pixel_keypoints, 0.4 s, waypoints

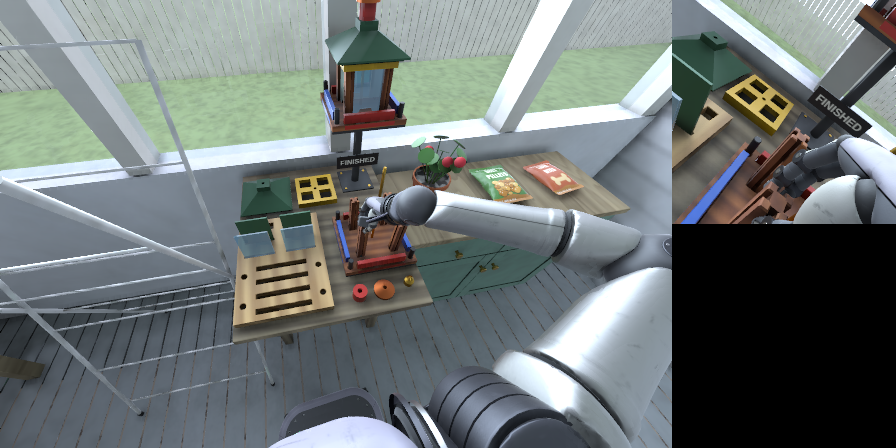R 73 3 622, -25 63 73, -15 -77 62, 15, tips 13 25 104, 20 53 105, 5 53 105, -9 36 47. Base. Head -15 51. Camera 1440, 0 -63 -78

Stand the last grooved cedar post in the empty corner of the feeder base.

R545453510528508516526499501t503522491i498488496m499489496r500500500 B500500500
